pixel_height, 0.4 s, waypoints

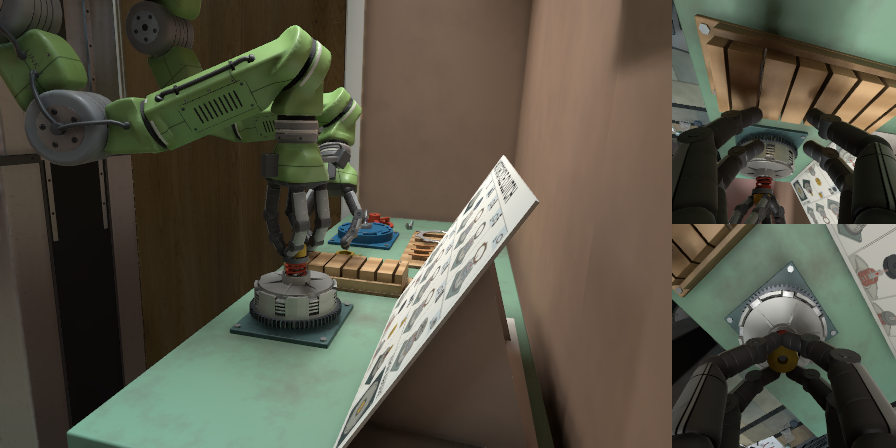R -52 188 665, 1 100 0, 61 -1 -79, 0, tips 19 -9 144, 18 5 145, -18 9 146, -18 -11 146. L -6 224 833, -3 90 -44, 100 0 -7, 41, tips 19 28 147, 18 -29 146, -18 -28 146, -18 28 146. Base. Camera 306, 1 23 97, 100 -2 0

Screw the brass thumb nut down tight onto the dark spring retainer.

R295244118500487500511t500492502i500511502m500507500r500496501 L328239082500500500499t500501500i500501500m500499501r500500500
